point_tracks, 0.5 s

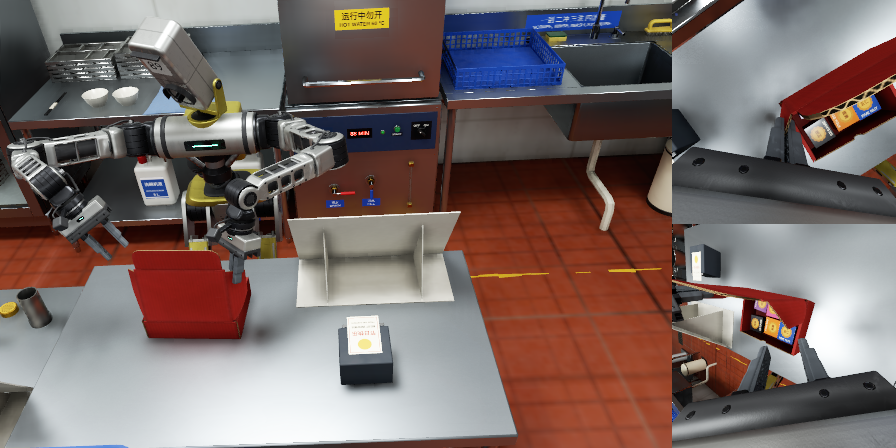R -532 59 1318, 56 72 40, -79 62 -2, 40. L -239 127 1303, -14 92 36, -70 -34 63, 2. Base. Camera 1867, -5 -79 -61
0: (76.7, 211.0, 1.270)
1: (124.0, 239.9, 1.319)
2: (104.2, 255.3, 1.318)
10: (238.2, 229.8, 1.260)
11: (231.8, 274.3, 1.310)
12: (237.3, 278.1, 1.296)
base: (0.000, 0.000, 0.000)

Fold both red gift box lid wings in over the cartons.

0: (93.4, 209.4, 1.268)
1: (130.7, 247.4, 1.319)
2: (106.9, 259.7, 1.298)
10: (238.8, 230.1, 1.260)
11: (232.3, 274.7, 1.309)
12: (237.2, 278.1, 1.297)
